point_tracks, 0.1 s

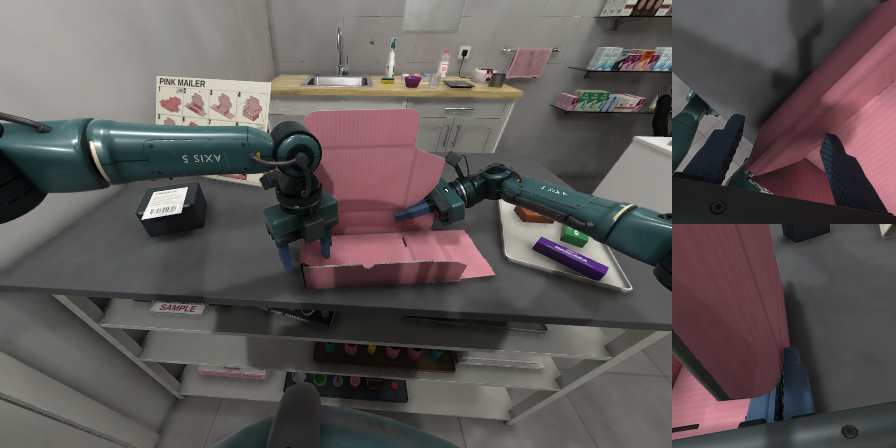R 145 -22 557, -93 33 17, -8 -64 76, 3. L -53 65 455, 1 80 61, 85 -33 42, 66. Camera 393, 0 -78 -63
0: (452.2, 195.2, 0.536)
1: (400.2, 216.6, 0.548)
2: (397.3, 210.4, 0.565)
10: (300.0, 203.6, 0.383)
11: (326.4, 249.4, 0.473)
12: (284.8, 267.5, 0.437)

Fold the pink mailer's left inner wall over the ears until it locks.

0: (452.4, 194.6, 0.536)
1: (400.4, 216.1, 0.549)
2: (397.9, 210.7, 0.564)
10: (302.2, 198.4, 0.399)
11: (324.8, 252.0, 0.472)
12: (289.4, 259.5, 0.454)
